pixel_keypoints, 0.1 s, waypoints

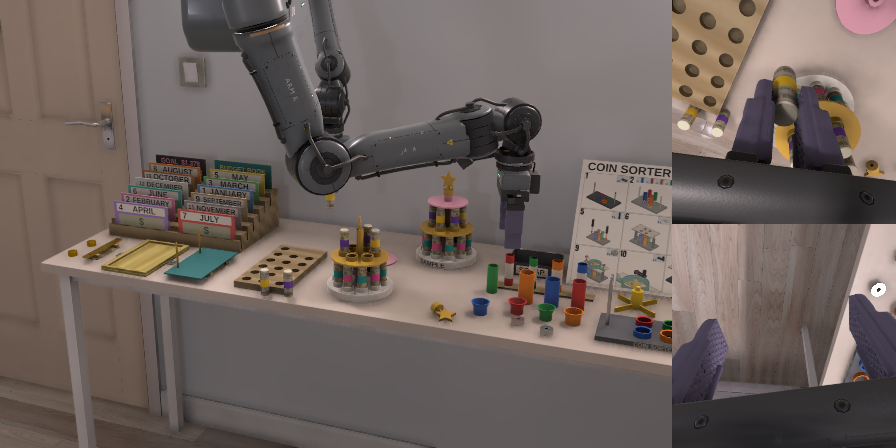R 318 15 1608, 1 95 32, 9 -32 94, 94. L -15 -91 2138, 1 95 32, 100 1 -7, 19. Base. Camera 824, -1 -95 -32

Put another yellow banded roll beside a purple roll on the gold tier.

R675416500 L497375483503447486490449482 B500500500
